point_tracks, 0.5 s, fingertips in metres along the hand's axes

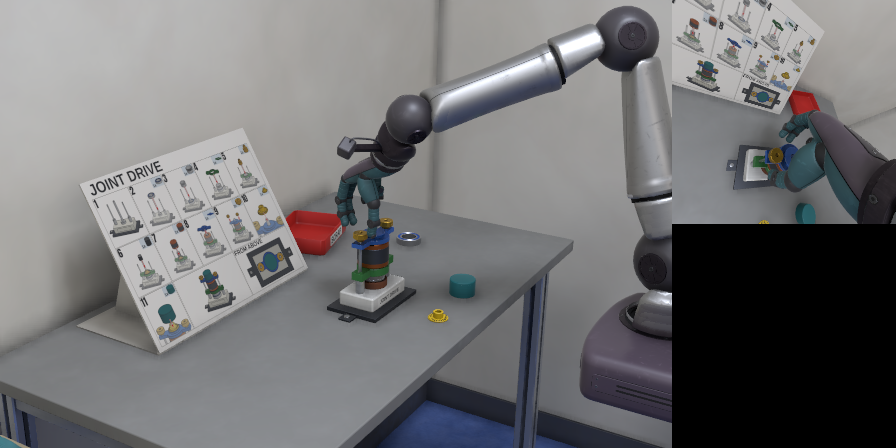R 41 0 1681, 0 94 34, -54 -29 79, 53, tips 15 13 124, 24 81 125, 6 81 125, -10 40 66, -22 39 60. Base. Camera 749, 0 -94 -35
0: (359.7, 155.9, 1.639)
1: (370.9, 229.3, 1.652)
2: (347.2, 217.0, 1.710)
3 thumb: (0.015, 0.013, 0.124)
4 index: (0.024, 0.081, 0.125)
5 middle: (0.006, 0.081, 0.125)
6 ring: (-0.010, 0.040, 0.066)
7 little: (-0.022, 0.039, 0.060)
base: (0.000, 0.000, 0.000)

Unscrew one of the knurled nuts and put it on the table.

0: (360.0, 163.6, 1.641)
1: (361.1, 238.1, 1.649)
2: (358.1, 223.0, 1.717)
6 ring: (-0.010, 0.040, 0.065)
